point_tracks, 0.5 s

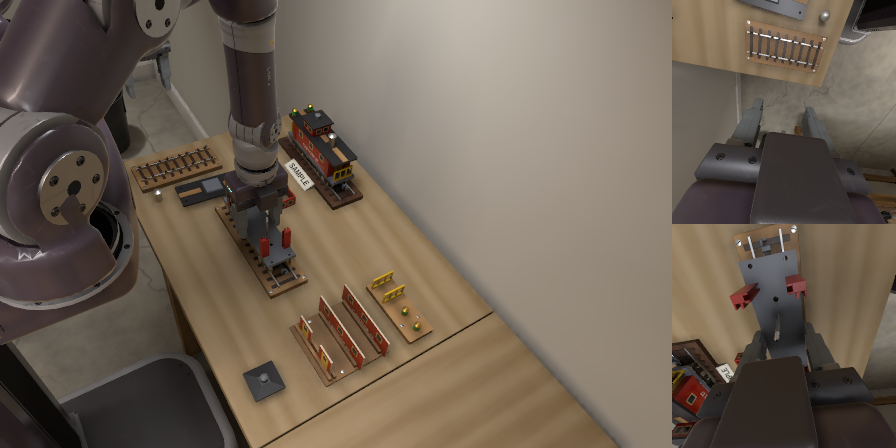R -141 -2 922, -10 66 75, -84 35 -42, 55. L -362 -267 981, -10 66 74, -84 34 -41, 57. Base. Camera 1563, 10 -66 -75
0: (255.7, 173.3, 0.832)
1: (275.3, 214.8, 0.937)
2: (238.0, 229.0, 0.906)
10: (135.1, 25.1, 0.892)
11: (126.9, 89.0, 0.965)
12: (166.9, 79.9, 0.997)
base: (0.000, 0.000, 0.000)

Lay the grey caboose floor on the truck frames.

0: (255.9, 176.4, 0.837)
1: (273.0, 218.3, 0.940)
2: (241.0, 230.6, 0.914)
10: (135.0, 25.1, 0.892)
11: (126.8, 89.0, 0.965)
12: (166.8, 79.9, 0.997)
